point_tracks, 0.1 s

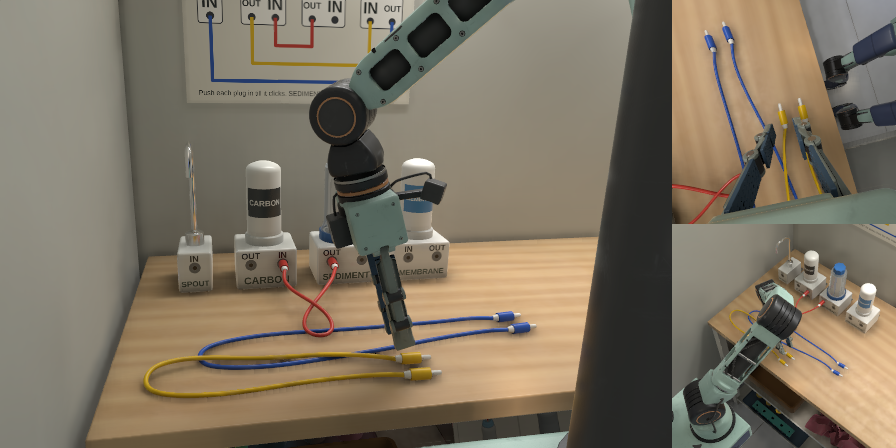R 78 129 734, 25 92 32, 17 28 -95, 33. Camera 382, 2 -96 -27
0: (375.0, 238.7, 0.697)
1: (390.6, 314.6, 0.759)
2: (401.7, 332.8, 0.710)

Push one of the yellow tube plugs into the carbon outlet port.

0: (381.5, 254.2, 0.704)
1: (395.6, 329.0, 0.765)
2: (406.1, 346.3, 0.720)
